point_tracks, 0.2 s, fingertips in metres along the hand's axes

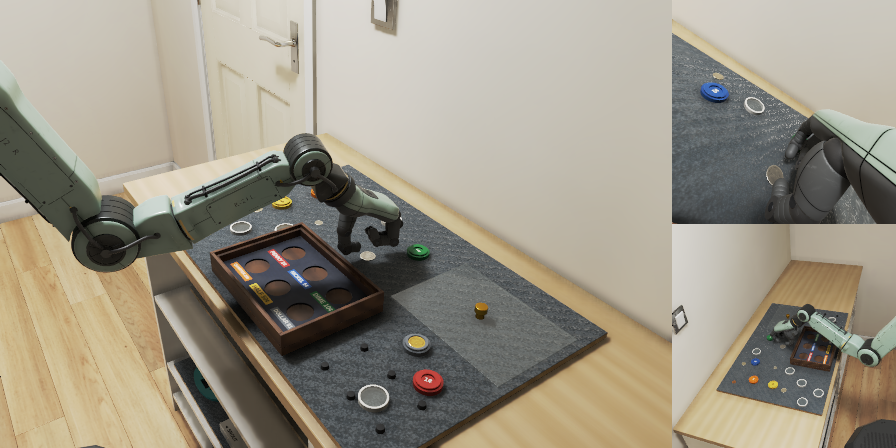R 66 50 1150, 3 84 54, 92 -23 31, 20, tips 22 29 128, 23 84 131, 8 52 90, -13 49 80. Base. Camera 674, 1 -85 -52
0: (368.9, 195.2, 1.085)
1: (359.5, 250.9, 1.144)
2: (378.0, 245.9, 1.156)
3 thumb: (0.022, 0.029, 0.128)
4 index: (0.023, 0.084, 0.131)
5 middle: (0.008, 0.052, 0.090)
6 ring: (-0.013, 0.049, 0.080)
base: (0.000, 0.000, 0.000)

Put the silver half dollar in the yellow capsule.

0: (369.3, 198.1, 1.088)
1: (359.8, 253.5, 1.147)
2: (378.5, 248.5, 1.159)
4 index: (0.022, 0.084, 0.131)
6 ring: (-0.013, 0.049, 0.079)
